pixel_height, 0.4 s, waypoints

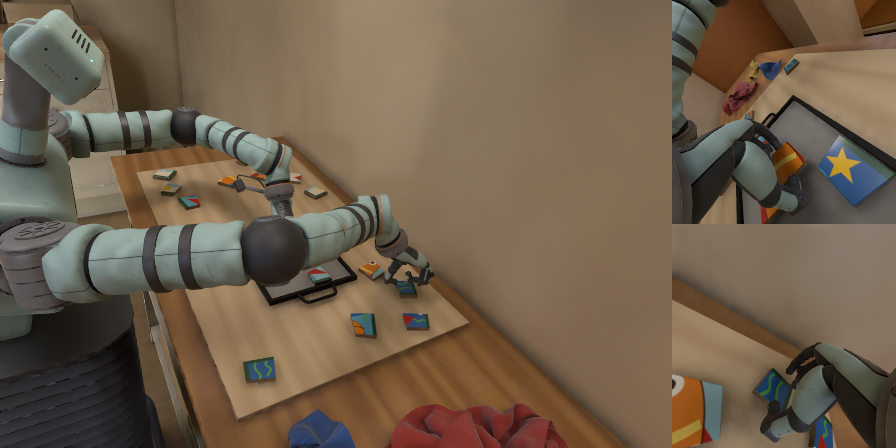R 208 599 715, 0 100 0, 100 0 5, 26, tips 13 13 91, 13 66 92, 6 36 62. L -64 587 785, 0 100 0, -46 0 89, 24, tips 14 -14 91, 14 -63 91, 5 -38 53. Base. Camera 627, 5 54 84, 100 -10 0

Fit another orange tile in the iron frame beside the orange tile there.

R405285028500500500499t500500500i500499500m500500499 L280252034500500500484t500494499i501506499m500500500 B500500500
